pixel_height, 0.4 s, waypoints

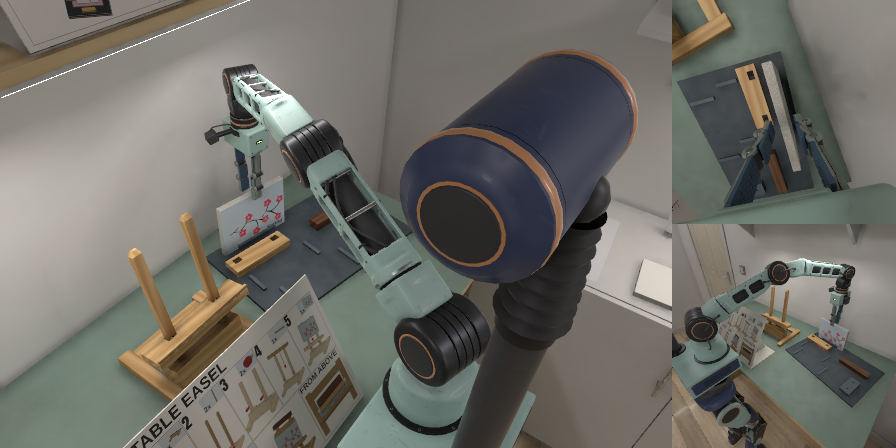R -182 825 1078, 0 100 0, -71 0 70, 36. Base. Camera 1003, 2 66 75, 100 -4 0

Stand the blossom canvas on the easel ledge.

R250191161500500500500 B500500500
